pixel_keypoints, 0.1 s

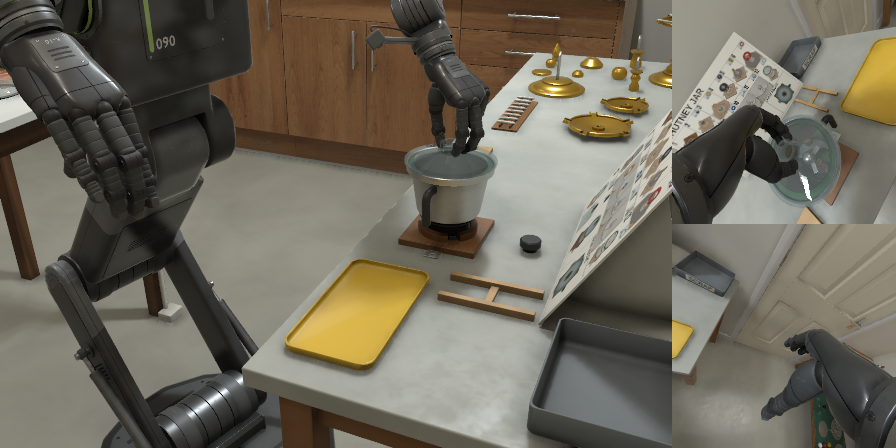R -213 -40 670, 3 89 46, 76 28 -59, 96, tips 15 -12 123, 21 106 124, 4 106 125, -13 107 122, -28 104 102. L 188 -127 1155, 5 88 47, -56 -36 75, 28, tips 15 -19 124, 24 -62 125, 6 -63 124, -10 -43 56, -22 -42 51. Base. Camera 584, -3 -89 -46

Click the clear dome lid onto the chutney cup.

R248243499239413500309459500 L617279504607383500622392509t501489498i499504499m500505499r500500500l500500500 B500500500
